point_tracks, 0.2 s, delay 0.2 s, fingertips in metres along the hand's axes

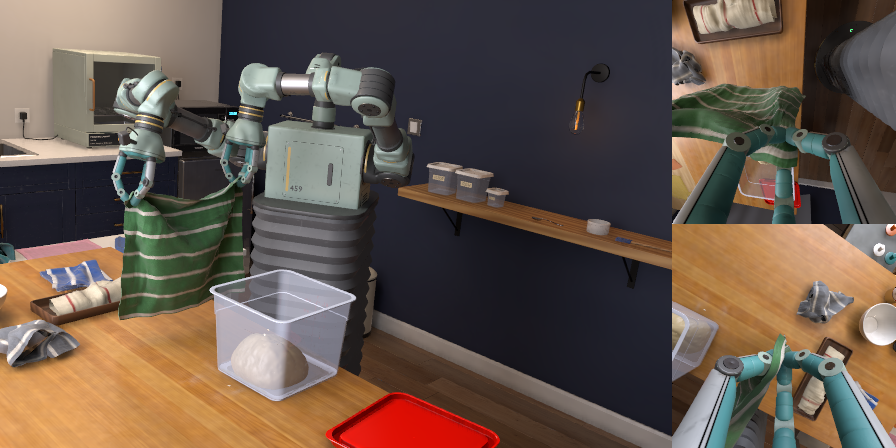R -435 -52 1449, -21 98 -6, -75 -12 66, 1, tips 0 -12 145, 6 3 144, -5 4 143. L -236 -103 1641, -20 97 13, 24 -8 97, 0, tips 0 8 144, 6 -1 143, -8 -5 144. Base. Camera 1579, 9 -96 -25
0: (143.6, 143.9, 1.457)
1: (133.5, 198.9, 1.442)
2: (128.2, 198.0, 1.456)
3 thumb: (0.000, -0.012, 0.145)
4 index: (0.006, 0.003, 0.144)
5 middle: (-0.005, 0.004, 0.143)
10: (246.5, 131.3, 1.626)
11: (238.8, 180.4, 1.651)
12: (235.6, 180.5, 1.632)
13 thumb: (0.000, 0.008, 0.144)
14 index: (0.006, -0.001, 0.143)
15 middle: (-0.008, -0.005, 0.144)
base: (0.000, 0.000, 0.000)

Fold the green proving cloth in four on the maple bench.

0: (145.0, 145.5, 1.459)
1: (133.8, 200.1, 1.442)
2: (128.8, 199.4, 1.456)
3 thumb: (0.000, -0.003, 0.140)
4 index: (-0.005, -0.002, 0.137)
5 middle: (0.004, -0.002, 0.137)
10: (247.0, 138.6, 1.630)
11: (239.4, 187.4, 1.656)
12: (236.3, 187.7, 1.636)
13 thumb: (0.000, 0.001, 0.140)
14 index: (-0.005, 0.003, 0.137)
15 middle: (0.004, 0.002, 0.137)
